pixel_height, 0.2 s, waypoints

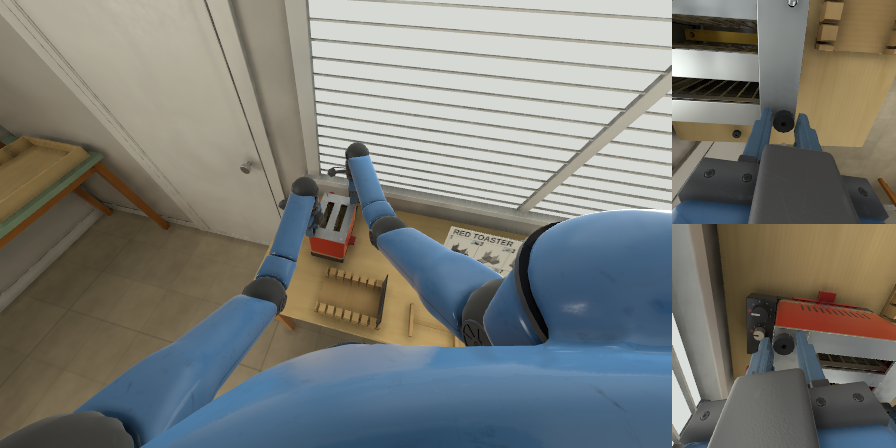R 70 712 616, 0 100 1, 5 1 -100, 31. L -91 715 458, 0 100 0, -38 0 -92, 31. Base. Camera 914, 0 83 56, 100 0 0

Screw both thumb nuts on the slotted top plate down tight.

R352197203500446500500 L311229200500446500500 B500500500
